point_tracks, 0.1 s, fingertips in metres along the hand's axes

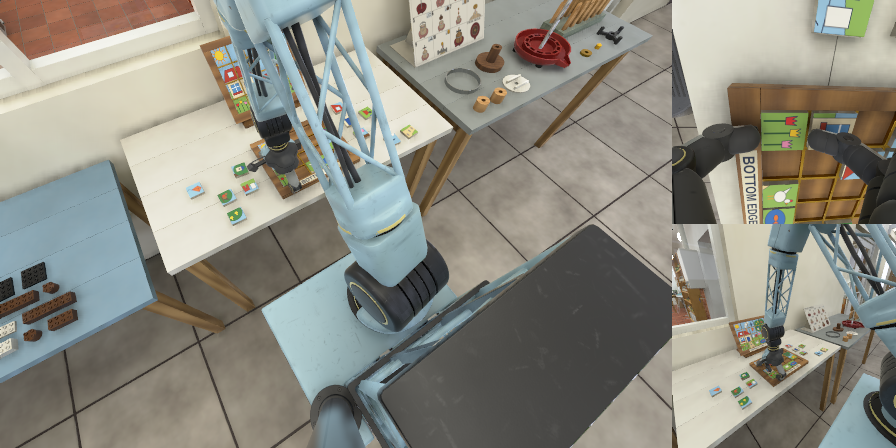R -163 -154 952, -2 37 93, -52 -80 30, 46, tips 0 -36 158, 30 119 162, 0 34 161, -30 122 160. Camera 803, 0 -46 -89
0: (280.3, 155.1, 0.840)
1: (290.7, 184.0, 0.942)
2: (281.2, 169.1, 0.962)
3 thumb: (0.000, -0.036, 0.158)
4 index: (0.030, 0.119, 0.162)
5 middle: (0.000, 0.034, 0.161)
6 ring: (-0.030, 0.122, 0.160)

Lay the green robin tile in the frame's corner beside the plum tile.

0: (280.3, 154.6, 0.838)
1: (290.8, 183.7, 0.939)
2: (281.1, 168.5, 0.960)
4 index: (0.030, 0.123, 0.158)
5 middle: (0.000, 0.035, 0.161)
6 ring: (-0.030, 0.125, 0.157)
